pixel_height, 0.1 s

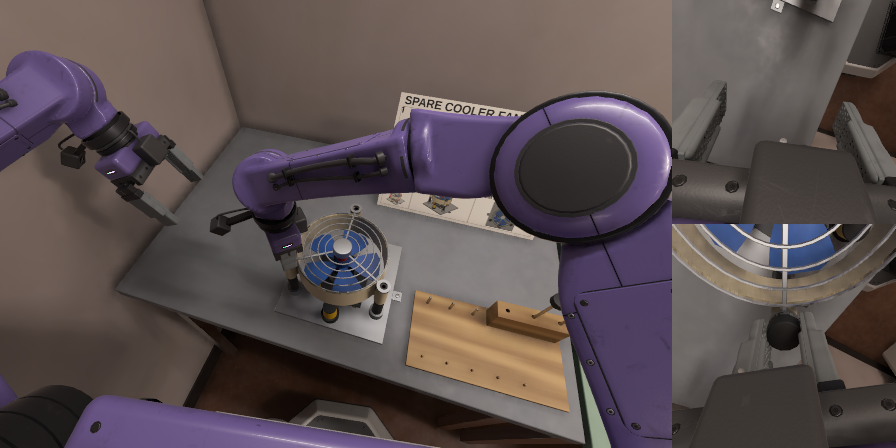R -97 515 297, -1 100 0, 42 0 -91, 27. L -274 406 357, 37 93 -4, -12 0 -99, 94. Base. Head 8 54. Camera 680, 0 81 59, 100 0 0

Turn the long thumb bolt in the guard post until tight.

R286255165500511499490 L180195273500500500501 B500500500
